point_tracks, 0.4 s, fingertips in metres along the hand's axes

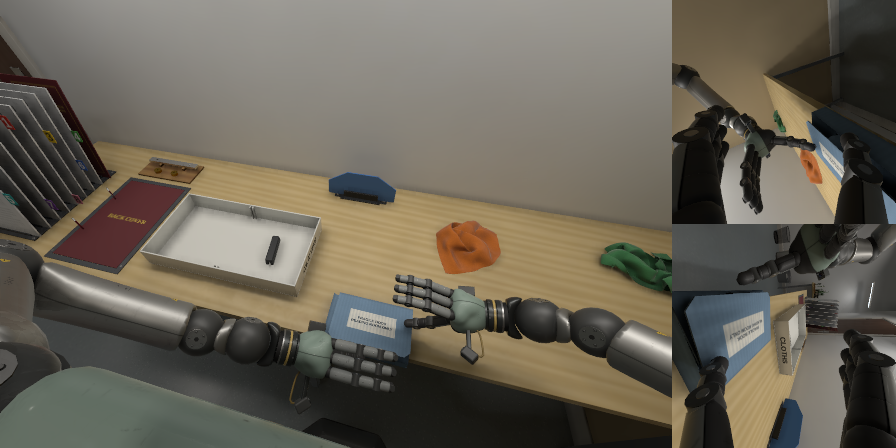R 150 177 602, -93 2 38, -29 -69 -67, 126, tips 0 -75 145, 23 74 147, 0 74 147, -23 74 147. L 66 265 542, 95 26 18, -25 28 93, 126, tips 0 76 144, 23 -74 147, 0 -74 146, -23 -74 147. Base. Camera 698, 0 -66 -76
0: (468.8, 312.5, 0.556)
1: (410.0, 322.3, 0.651)
2: (401.6, 288.2, 0.553)
3 thumb: (0.000, -0.075, 0.145)
4 index: (0.023, 0.074, 0.147)
5 middle: (0.000, 0.074, 0.147)
6 ring: (-0.023, 0.074, 0.147)
10: (308.7, 350.8, 0.521)
11: (357.2, 356.4, 0.610)
12: (385.4, 369.8, 0.475)
13 thumb: (0.000, 0.076, 0.144)
14 index: (0.023, -0.074, 0.147)
15 middle: (0.000, -0.074, 0.146)
16 ring: (-0.023, -0.074, 0.147)
base: (0.000, 0.000, 0.000)

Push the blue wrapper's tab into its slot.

0: (468.6, 312.5, 0.558)
1: (409.9, 322.2, 0.653)
2: (401.7, 288.2, 0.555)
3 thumb: (0.000, -0.081, 0.142)
5 middle: (0.000, 0.073, 0.147)
10: (310.0, 346.1, 0.529)
11: (357.9, 353.0, 0.617)
12: (385.4, 365.6, 0.481)
13 thumb: (0.000, 0.076, 0.145)
15 middle: (0.000, -0.074, 0.147)
